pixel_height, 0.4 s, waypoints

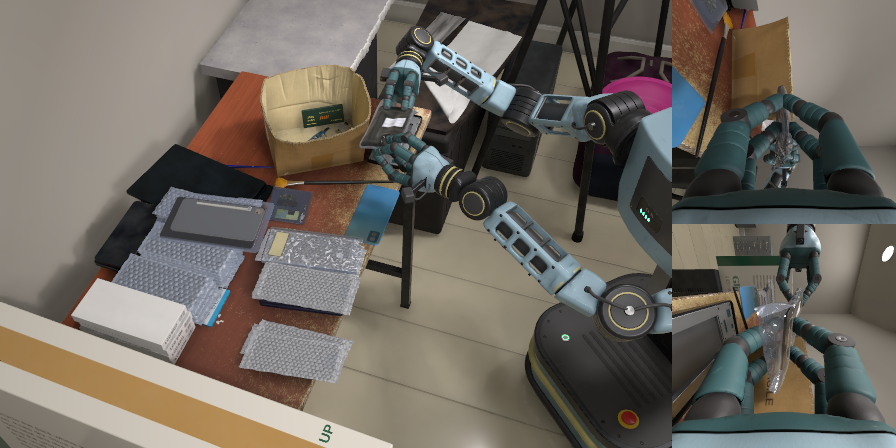R 73 1035 1185, -24 0 -97, 0 -100 0, 4, tips 19 -7 132, 19 13 132, -19 10 132, -19 -10 132. L 46 1007 1037, -75 6 65, 2 -99 11, 0, tips 19 4 131, 19 -6 132, -19 -9 134, -19 10 133. Camera 1127, -4 76 65, 100 5 0

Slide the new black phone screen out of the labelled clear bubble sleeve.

R395108092500500500496t500511495i500485494m500486494r500513494 L385149120500500500501t500486492i500522488m500528485r500474486
